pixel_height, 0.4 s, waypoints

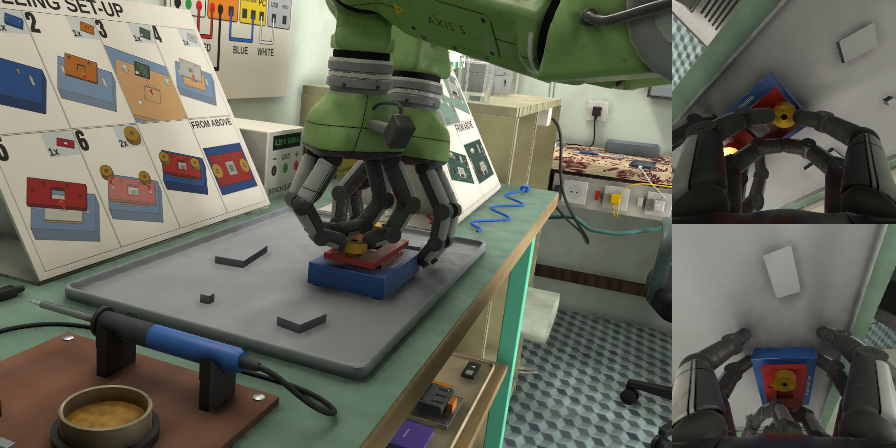R 76 197 719, -6 99 -12, 91 0 -41, 72, tips 18 -44 147, 18 44 146, -18 44 146, -18 -45 146. L 24 180 638, 1 100 0, -91 1 -41, 16, tips 18 16 130, 18 -17 130, -18 -5 130, -18 5 130. Base. Camera 222, 2 24 97, 100 -8 0

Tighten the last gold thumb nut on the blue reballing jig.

R389243026500500500501t500500500i500500500m500460491r500540491 L361247042500608500485t500485491i499523486m500521485r500478484 B500500500
